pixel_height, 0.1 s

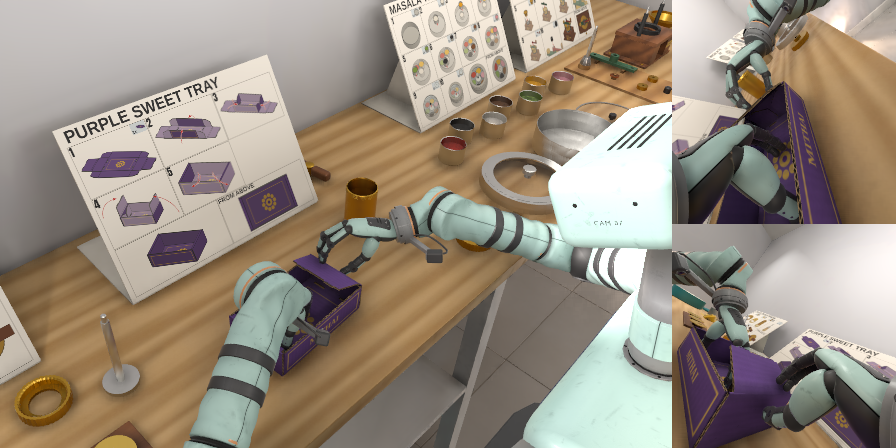R 30 725 766, -59 76 -28, -80 -60 7, 31, tips 13 17 104, 17 61 106, 3 61 105. L -30 771 658, -6 100 3, -27 1 -96, 71, tips 12 3 104, 16 -80 105, 2 -80 105. Base. Camera 784, 3 64 77, 100 -4 0

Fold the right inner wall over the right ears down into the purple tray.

R329265061509483497501t500500500i500500499m500500500 L294335001499501500498t501498500i501501500m501500501 B500500500
